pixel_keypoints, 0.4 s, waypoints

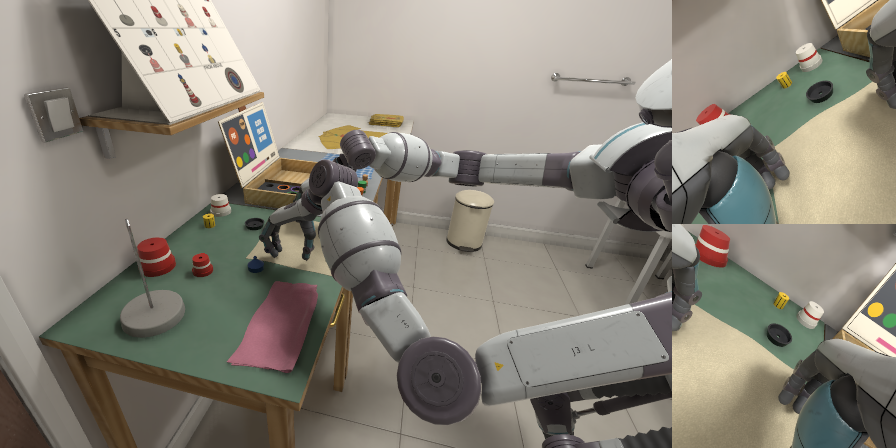R -62 -21 1103, -2 87 49, -96 -16 23, 59, tips 21 18 153, 30 98 155, 6 98 154. L -118 70 937, -3 87 49, 96 17 -24, 60, tips 21 -18 153, 30 -98 155, 6 -99 154. Base. Camera 1359, 3 -87 -49

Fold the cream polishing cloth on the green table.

R479442506492497505465492507t500500500m500500500 L453485508470549507439539508t500501500i500500500m500500500 B500500500
